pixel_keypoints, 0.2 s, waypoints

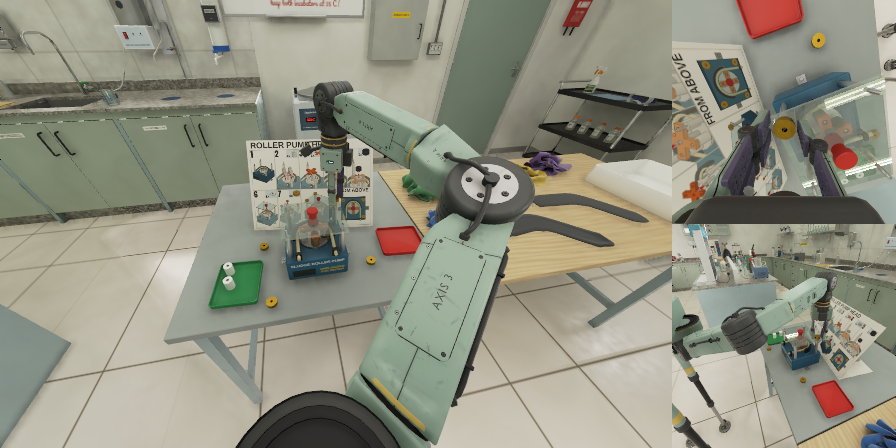R -6 -82 643, 0 77 64, -20 63 -75, 34. Base. Camera 1312, 0 -76 -65

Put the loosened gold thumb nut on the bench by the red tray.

R497396500503451493491462508 B500500500
